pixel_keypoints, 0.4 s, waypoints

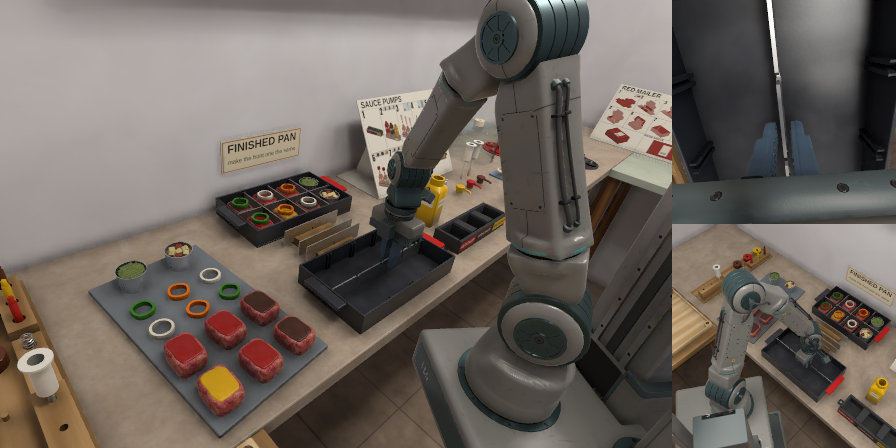R 118 81 915, -12 84 53, 69 45 -57, 12. Base. Camera 578, 12 -84 -53

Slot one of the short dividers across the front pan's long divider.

R563464480546528482557539482 B500500500
